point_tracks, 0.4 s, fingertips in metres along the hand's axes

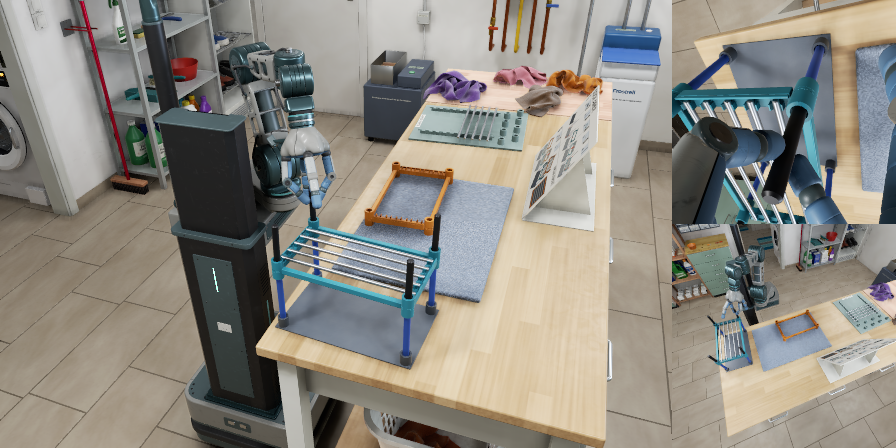R -55 -61 1352, 13 98 18, 98 -15 13, 7, tips 0 -13 156, 97 0 156, 0 13 156, -97 0 156. Base. Camera 1812, -4 -84 -55
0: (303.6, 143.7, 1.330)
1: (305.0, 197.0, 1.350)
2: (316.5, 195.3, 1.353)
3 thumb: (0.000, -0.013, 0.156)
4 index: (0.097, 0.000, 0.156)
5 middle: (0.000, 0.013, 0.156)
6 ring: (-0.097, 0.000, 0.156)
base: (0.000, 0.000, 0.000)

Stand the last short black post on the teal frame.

0: (303.8, 146.6, 1.334)
1: (306.6, 199.5, 1.354)
2: (315.2, 198.3, 1.357)
3 thumb: (0.000, 0.000, 0.149)
5 middle: (0.000, -0.008, 0.143)
